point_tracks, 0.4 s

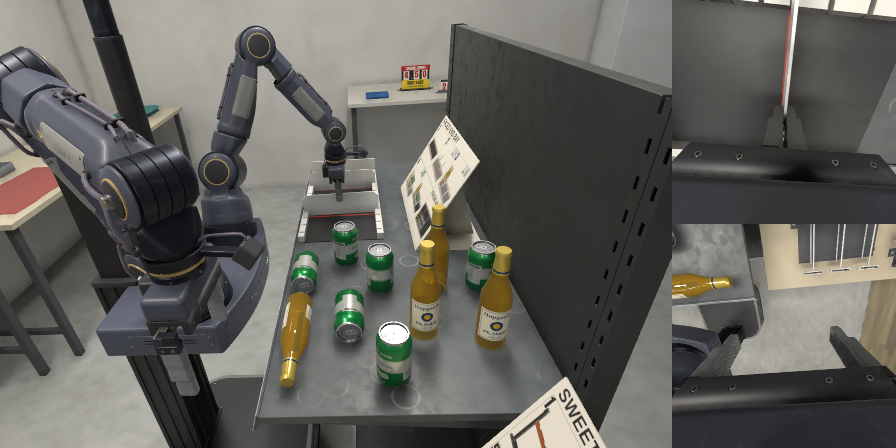R -167 154 512, 7 86 50, -3 50 -86, 110. L 11 -88 1317, 9 86 50, -3 50 -86, 2. Base. Camera 652, -7 -86 -50
0: (178.6, 268.0, 0.452)
1: (218.1, 309.0, 0.568)
2: (185.5, 388.0, 0.456)
10: (335.3, 161.6, 1.257)
11: (338.3, 197.5, 1.307)
12: (338.5, 194.5, 1.326)
base: (0.000, 0.000, 0.000)

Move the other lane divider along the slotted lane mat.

0: (177.7, 268.0, 0.451)
1: (217.5, 309.0, 0.568)
2: (184.8, 388.1, 0.455)
10: (336.5, 163.9, 1.261)
11: (339.0, 199.5, 1.312)
12: (339.1, 196.8, 1.329)
